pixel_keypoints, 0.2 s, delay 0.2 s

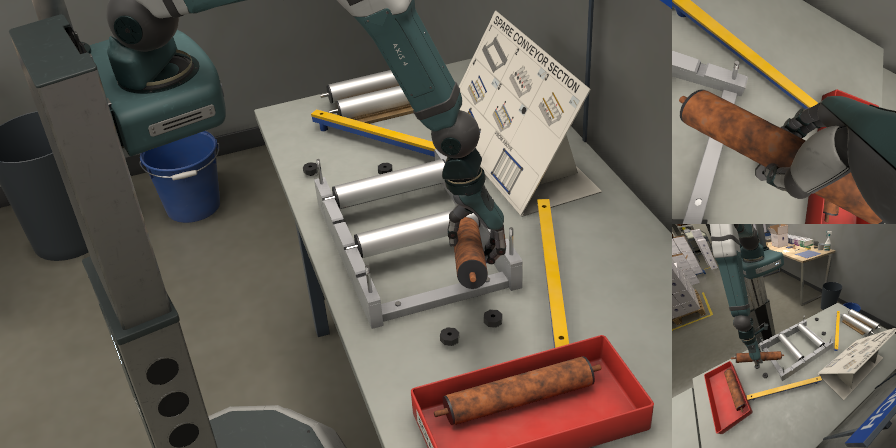R 219 36 1621, -36 67 64, 90 42 7, 44, tips 17 34 122, 24 93 127, 6 92 126. Base. Camera 1220, -12 -79 -60

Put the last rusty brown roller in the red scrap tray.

R661491464624547478649569470t502520492i500489501m500484498 B500500500
